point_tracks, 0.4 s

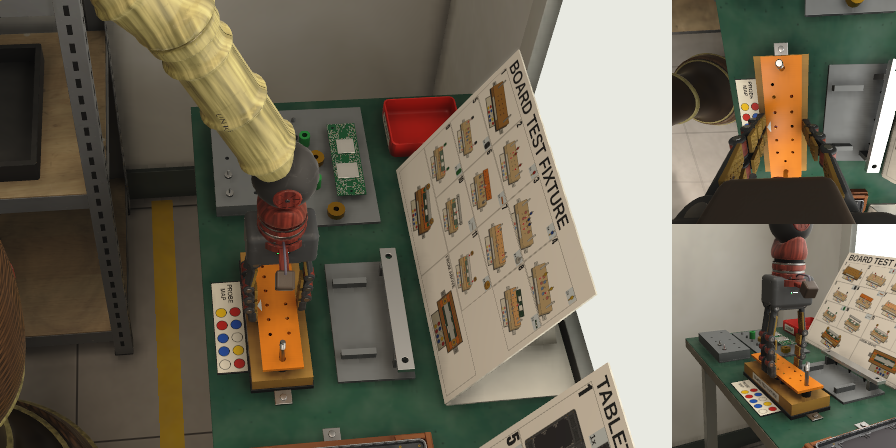R -83 106 1567, -8 60 80, 99 -6 14, 55. Camera 1386, 7 -60 -80
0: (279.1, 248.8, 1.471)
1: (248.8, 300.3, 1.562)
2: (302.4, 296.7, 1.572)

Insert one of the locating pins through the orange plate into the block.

0: (279.1, 249.0, 1.472)
1: (243.6, 300.8, 1.562)
2: (307.8, 296.5, 1.574)
